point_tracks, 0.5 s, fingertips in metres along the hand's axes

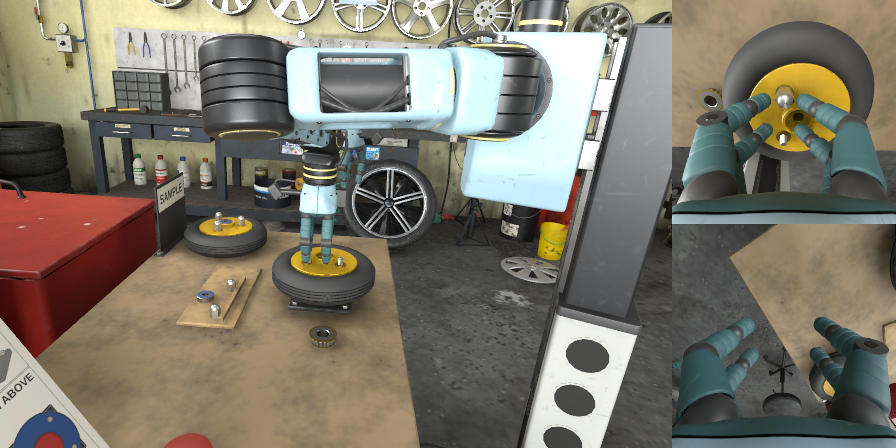R 23 -110 1073, -5 94 33, -49 26 -83, 58, tips 18 -37 131, 19 37 131, -19 37 131, -19 -37 131. L -36 51 808, -5 94 34, 4 -34 94, 25, tips 18 20 131, 19 -21 131, -19 -20 131, -19 20 131. Base. Camera 426, 5 -94 -34
0: (347.5, 130.0, 1.033)
1: (351.5, 176.2, 1.105)
2: (336.7, 181.8, 1.040)
3 thumb: (0.018, -0.037, 0.131)
4 index: (0.019, 0.037, 0.131)
5 middle: (-0.019, 0.037, 0.131)
6 ring: (-0.019, -0.037, 0.131)
10: (318.4, 188.4, 0.768)
11: (316.8, 245.8, 0.829)
12: (315.0, 255.2, 0.787)
13 thumb: (0.018, 0.020, 0.131)
14 index: (0.019, -0.021, 0.131)
15 middle: (-0.019, -0.020, 0.131)
16 ring: (-0.019, 0.020, 0.131)
base: (0.000, 0.000, 0.000)

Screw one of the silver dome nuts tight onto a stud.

0: (347.5, 130.0, 1.033)
1: (351.6, 176.2, 1.105)
2: (336.7, 181.9, 1.040)
3 thumb: (0.019, -0.038, 0.131)
4 index: (0.019, 0.038, 0.131)
5 middle: (-0.019, 0.038, 0.131)
6 ring: (-0.019, -0.038, 0.131)
10: (312.2, 185.4, 0.785)
11: (298.7, 244.3, 0.831)
12: (320.7, 248.2, 0.819)
